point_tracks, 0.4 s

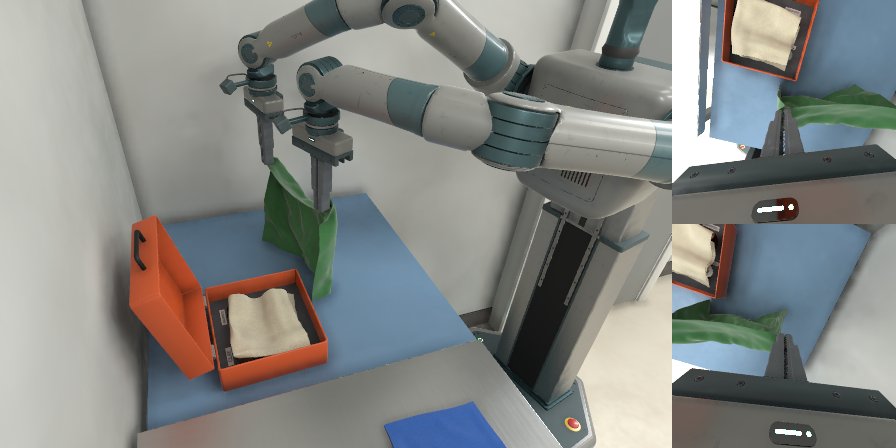R -171 -164 1107, -2 82 57, -51 -50 70, 3. L -30 -43 935, -2 82 57, -68 -43 60, 4. Base. Camera 749, 2 -82 -57
0: (262.9, 110.7, 1.039)
1: (268.3, 159.0, 1.099)
2: (264.7, 155.4, 1.115)
10: (320.6, 150.3, 0.867)
11: (317.0, 200.2, 0.942)
12: (324.3, 204.7, 0.928)
base: (0.000, 0.000, 0.000)

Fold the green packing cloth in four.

0: (263.2, 109.9, 1.045)
1: (268.1, 157.9, 1.105)
2: (265.7, 154.5, 1.121)
10: (320.2, 148.8, 0.873)
11: (315.0, 199.2, 0.946)
12: (325.9, 202.3, 0.936)
